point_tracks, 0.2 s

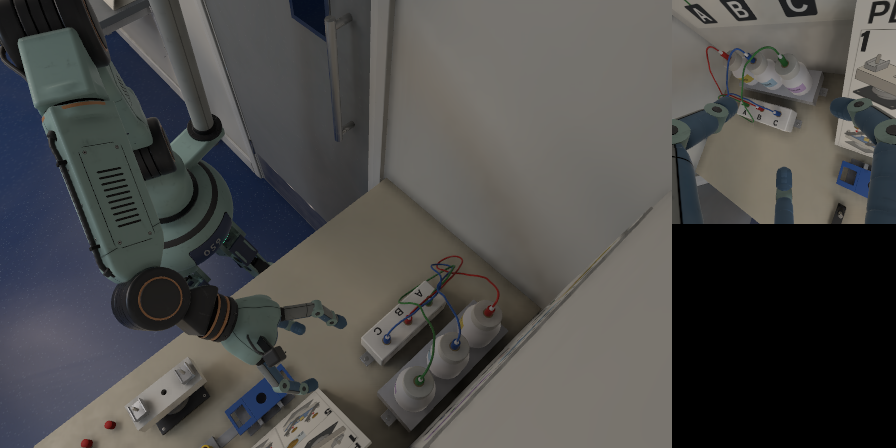R -33 182 653, 75 37 55, -62 68 39, 96, tips 0 -56 147, 48 28 146, -48 28 146. Base. Camera 922, -5 -51 -86
0: (244.8, 324.5, 0.587)
1: (337.3, 320.5, 0.630)
2: (291.2, 364.3, 0.676)
3: (0.000, -0.056, 0.147)
4: (0.048, 0.028, 0.146)
5: (-0.048, 0.028, 0.146)
base: (0.000, 0.000, 0.000)

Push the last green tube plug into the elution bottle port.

done
